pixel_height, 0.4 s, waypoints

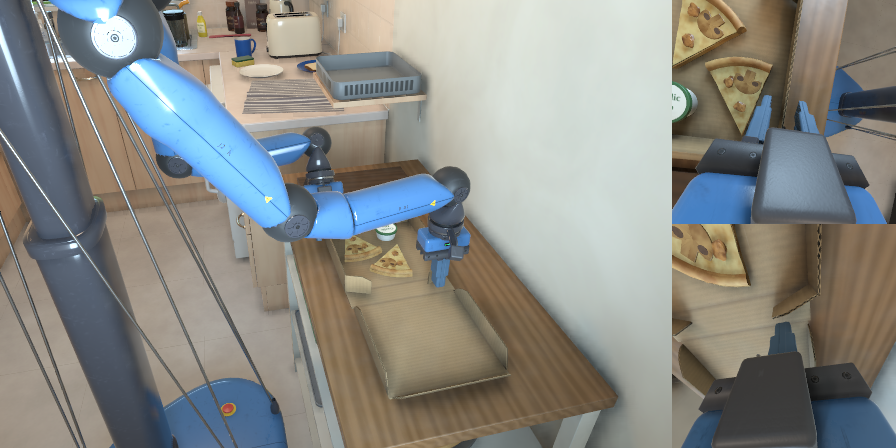R 209 677 825, 0 100 0, 97 0 24, 0. L -27 676 993, 12 84 -53, -97 0 -23, 36. Base. Camera 717, -1 54 84, 100 1 0

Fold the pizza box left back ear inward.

R437278039500500500501 L326234040500499500464 B500500500
